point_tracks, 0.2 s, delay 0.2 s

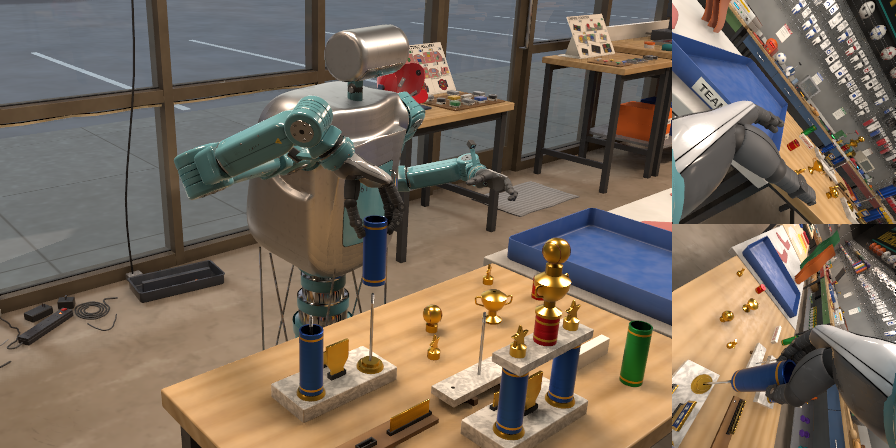R 68 7 1284, 12 99 8, 91 -14 38, 34, tips 15 21 124, 21 71 125, 5 71 125. L 423 -98 2004, -40 30 -87, -91 -28 32, 96, tips 15 12 123, 21 -106 124, 4 -106 125. Base. Camera 781, 1 -93 -36
0: (365.6, 159.0, 1.273)
1: (359.6, 229.4, 1.273)
2: (387.2, 224.9, 1.294)
3: (0.015, 0.021, 0.124)
4: (0.021, 0.071, 0.125)
5: (0.005, 0.071, 0.125)
10: (498.3, 176.7, 2.108)
11: (469.0, 181.7, 2.022)
12: (510.1, 193.0, 1.986)
13: (0.015, 0.012, 0.123)
14: (0.021, -0.106, 0.124)
15: (0.004, -0.106, 0.125)
base: (0.000, 0.000, 0.000)

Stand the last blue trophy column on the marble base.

0: (364.2, 211.3, 1.307)
1: (361.8, 279.2, 1.309)
2: (381.5, 275.6, 1.323)
3: (0.017, 0.048, 0.117)
4: (0.020, 0.053, 0.120)
5: (0.005, 0.063, 0.123)
10: (498.2, 176.7, 2.108)
11: (469.0, 181.7, 2.022)
12: (510.1, 193.0, 1.986)
